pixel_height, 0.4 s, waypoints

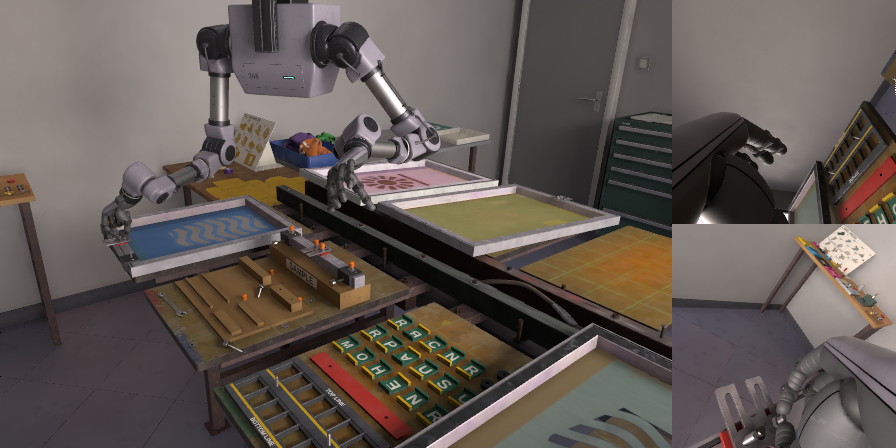R -676 626 1503, 1 100 -1, -93 1 38, 0, tips 14 35 108, 22 54 109, 5 43 67, -11 40 60, -27 38 55. L 37 386 1099, 29 74 -61, 71 26 65, 96, tips 15 12 123, 26 -105 124, 5 -106 125, -16 -106 122, -40 -102 103. Base. Camera 668, 0 36 93, 100 0 0

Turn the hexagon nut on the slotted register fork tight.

R119235041501537500501t504509496i500493496m500501496r500502496l500502496 L352204282500500500500 B500500500
